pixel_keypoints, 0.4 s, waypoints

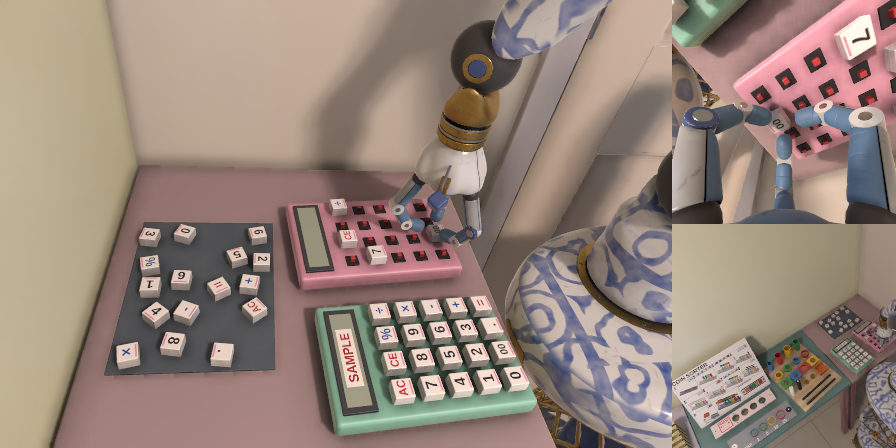R 135 7 703, -10 74 67, -62 -57 54, 28, tips 0 -22 133, 18 11 132, -19 11 133. Base. Camera 505, 11 -74 -67

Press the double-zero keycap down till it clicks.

R622399501609514507591494495t500508500i493496501m507495500 B500500500
